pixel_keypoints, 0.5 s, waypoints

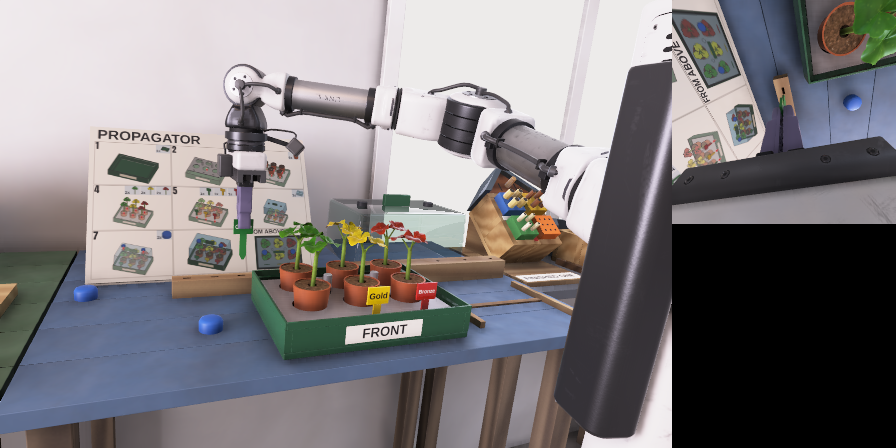R -160 -5 776, -7 98 20, 38 21 -90, 2. Base. Camera 301, 8 -97 -21

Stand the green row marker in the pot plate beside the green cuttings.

R426282423421397423424398428 B500500500
